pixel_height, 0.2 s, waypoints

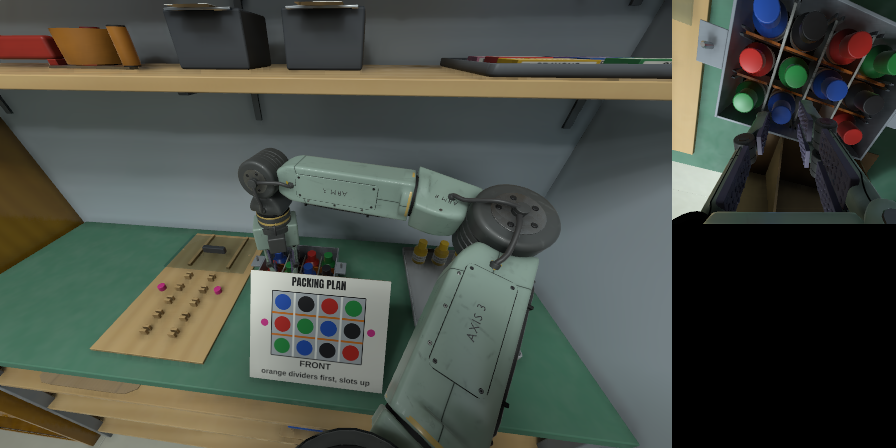R -120 415 375, 0 100 0, 98 0 22, 30. Base. Camera 527, 0 60 80, 100 0 0

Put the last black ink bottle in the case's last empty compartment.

R296267123500500500508 B500500500
